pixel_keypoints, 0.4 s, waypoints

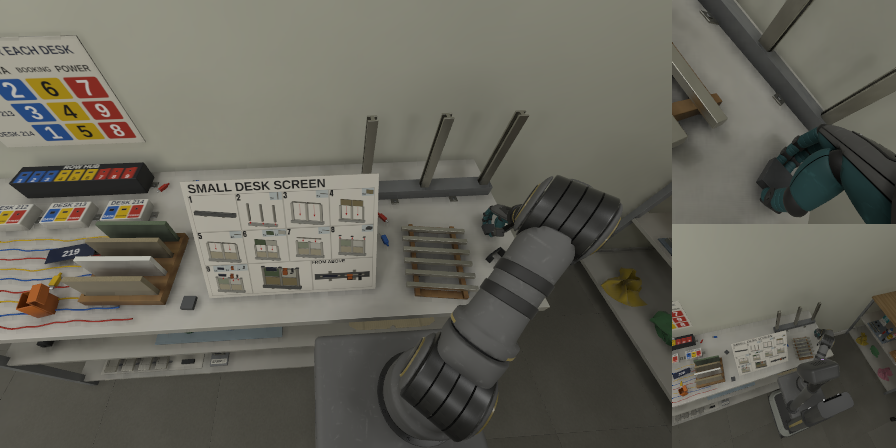R 448 13 832, 4 60 80, -5 -80 60, 27, tips 13 20 104, 18 59 105, 3 59 105. Base. Camera 694, 0 -59 -81

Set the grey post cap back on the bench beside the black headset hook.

R668466505653513509648499499t501509498i500494499m500498500 B500499500
